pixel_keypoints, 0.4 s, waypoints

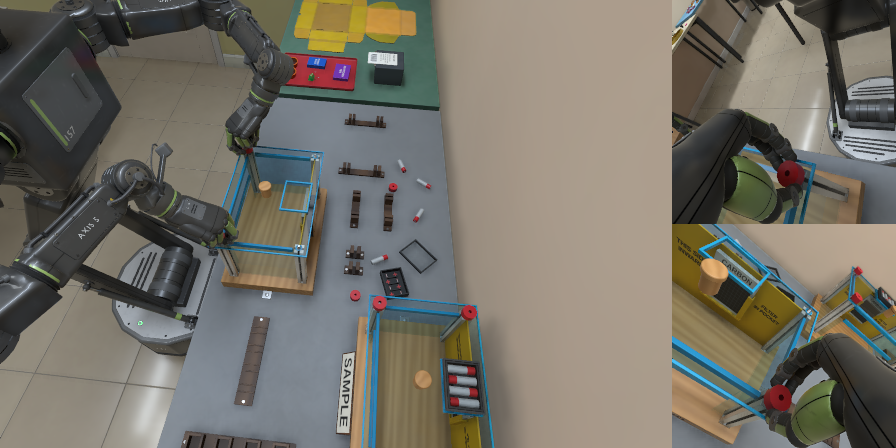R -258 27 789, -3 54 84, 100 8 -1, 19, tips 14 29 124, 24 63 125, 6 64 125, -10 42 56, -22 42 51. L -232 -204 940, -1 55 83, 81 -49 34, 19, tips 15 -30 124, 24 -65 125, 6 -64 125, -10 -42 56, -22 -41 51. Base. Camera 892, 3 -55 -83

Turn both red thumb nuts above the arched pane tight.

R367469501378513505386522495t504521493i498489496m500493497r500500500l500500500 L401326501416382494406382507t501482495i499509497m499508496r500500500l501500500 B500500500
